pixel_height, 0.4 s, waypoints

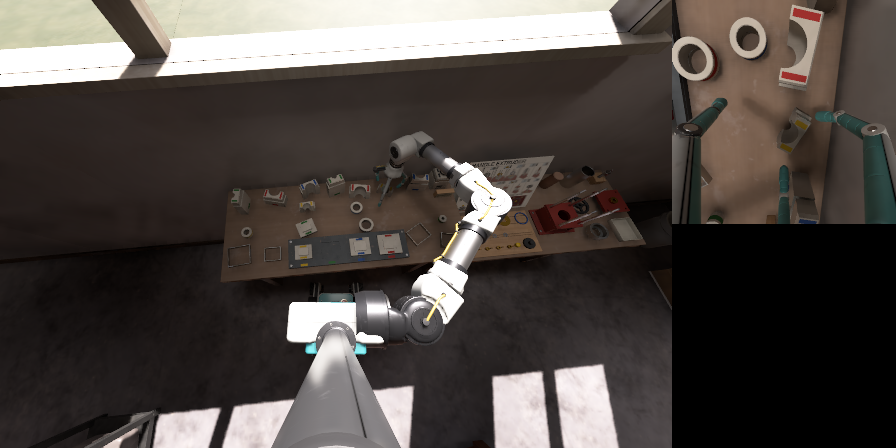R 244 976 567, -1 100 0, 39 0 92, 134, tips 0 -101 198, 52 30 199, -52 30 199. Base. Camera 1060, 0 93 36, 100 0 0

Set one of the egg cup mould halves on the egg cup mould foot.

R384191049500500499501i500500500m500499500
